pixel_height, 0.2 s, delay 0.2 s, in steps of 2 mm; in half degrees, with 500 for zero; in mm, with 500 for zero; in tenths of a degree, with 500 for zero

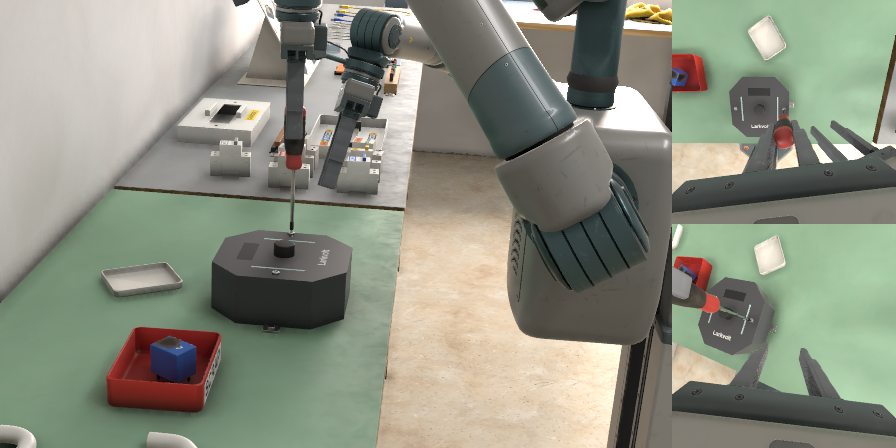R 11 537 1680, -27 91 -31, -6 31 95, 58. L -45 419 1568, 0 100 0, -6 0 100, 28. Base. Camera 1512, 2 34 94, 100 -5 0

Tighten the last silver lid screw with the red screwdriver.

R327179488 L292132542500470500472 B500500500
